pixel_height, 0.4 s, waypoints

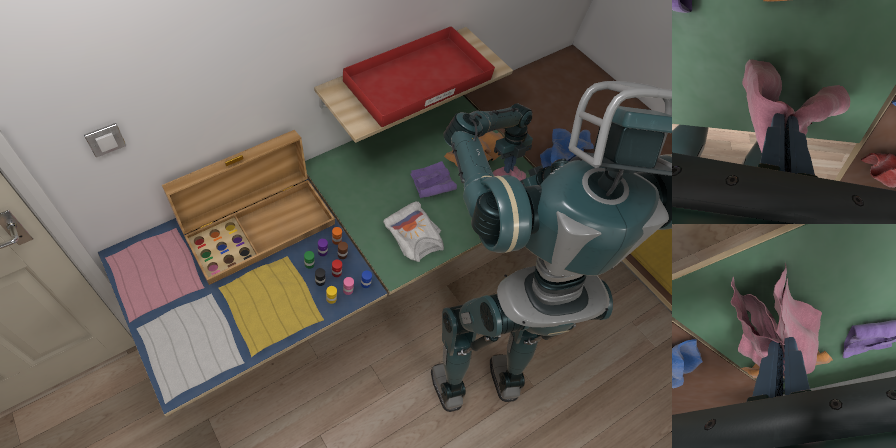R 638 1442 1075, -19 89 42, -91 -1 -41, 4. L 604 1447 1156, 8 97 -21, 92 0 39, 2. Base. Camera 1570, 2 84 54, 100 -2 0

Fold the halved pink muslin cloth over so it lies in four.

R526182155498491499502 L509164150498491500503 B500500500
